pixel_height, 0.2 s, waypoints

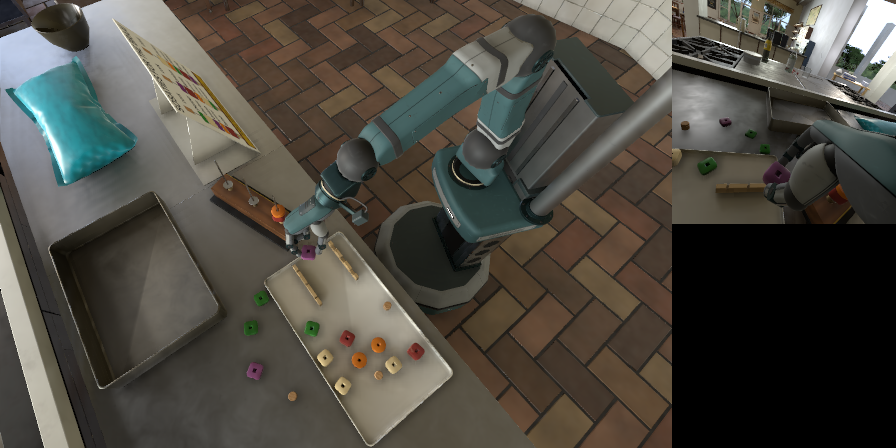R -70 668 264, 4 94 -35, -99 0 -12, 16, tips 15 24 124, 16 65 125, 6 44 63. Camera 810, -1 90 44, 100 1 0

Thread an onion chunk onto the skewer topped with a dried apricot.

R294228170501509500485t501510497i501490497m500500501
